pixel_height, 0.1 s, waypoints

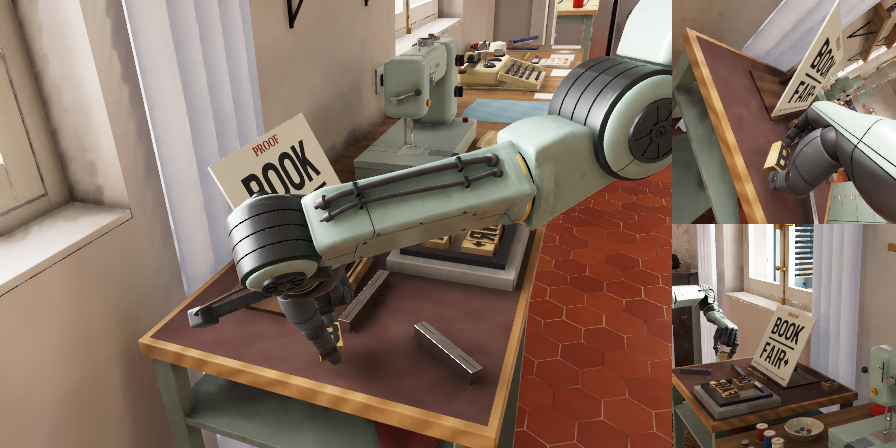R -37 436 572, 28 95 12, -11 -10 99, 28, tips 19 23 148, 20 87 150, 8 54 76, -14 52 68. Base. Camera 484, -3 44 90, 100 6 0

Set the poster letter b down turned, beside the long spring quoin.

R329338038502500499485t502512498i502488498m500499501r500499500 B501500500
